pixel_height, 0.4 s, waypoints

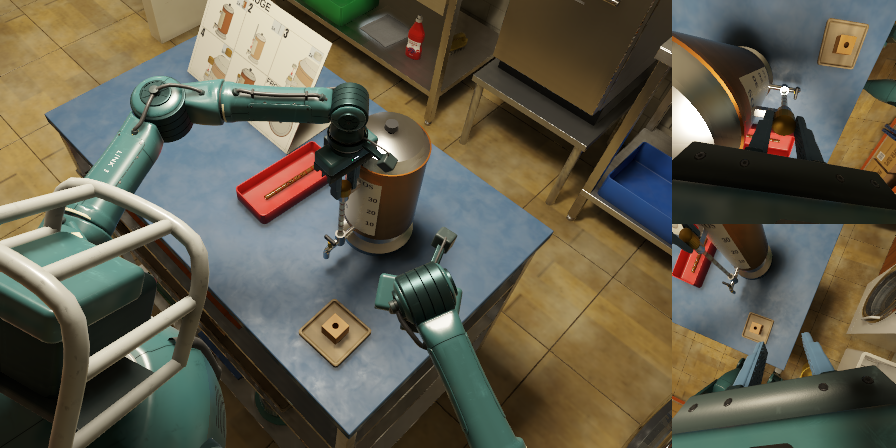R 143 798 417, 9 91 41, 98 -1 -21, 49. L 43 872 700, 0 100 1, -76 0 -65, 29. Base. Camera 1120, 3 82 58, 100 -3 0

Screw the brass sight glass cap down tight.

R412302321500500500500 L343186248499604501489
